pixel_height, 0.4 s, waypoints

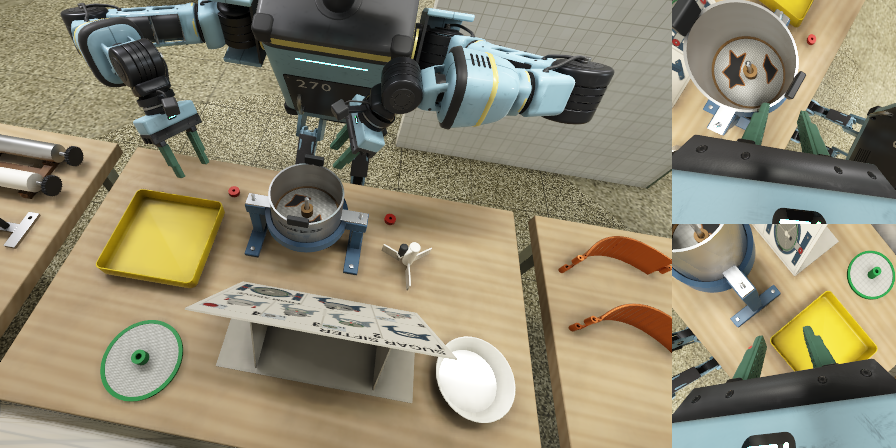R -276 594 497, 30 86 -41, -60 -16 -78, 52. L 39 566 521, -47 88 3, -14 -11 98, 40. Base. Camera 803, 5 85 52, 100 -6 0

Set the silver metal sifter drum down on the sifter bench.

R178158247500543476500 L314143258487532521500 B500500500
